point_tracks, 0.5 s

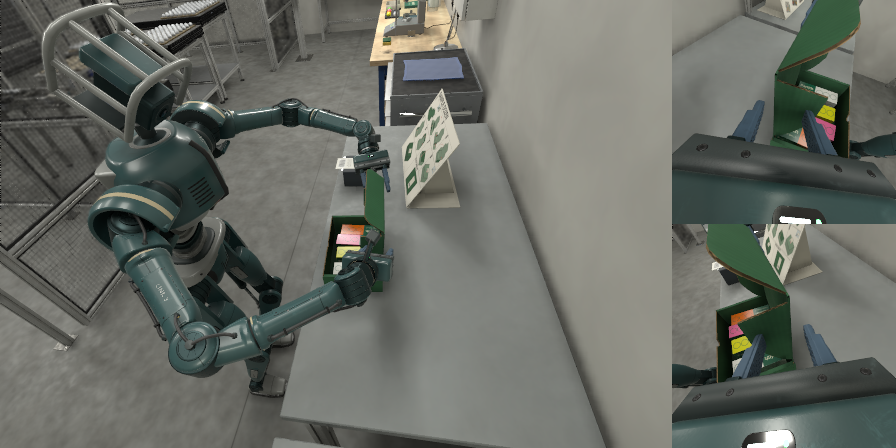R 108 71 826, 36 -25 90, 93 10 -35, 53. L 130 -106 1005, 18 95 -27, -98 19 4, 54. Base. Camera 1701, -11 -71 -69
0: (363.9, 268.3, 0.718)
1: (363.2, 249.0, 0.839)
2: (391.2, 252.8, 0.813)
10: (368.9, 154.8, 1.038)
11: (365.2, 191.3, 1.007)
12: (388.4, 186.6, 1.004)
base: (0.000, 0.000, 0.000)

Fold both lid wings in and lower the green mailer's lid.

0: (340.9, 271.2, 0.753)
1: (350.4, 252.6, 0.869)
2: (371.0, 250.2, 0.838)
10: (351.8, 164.5, 1.056)
11: (353.8, 200.2, 1.023)
12: (371.5, 192.5, 1.006)
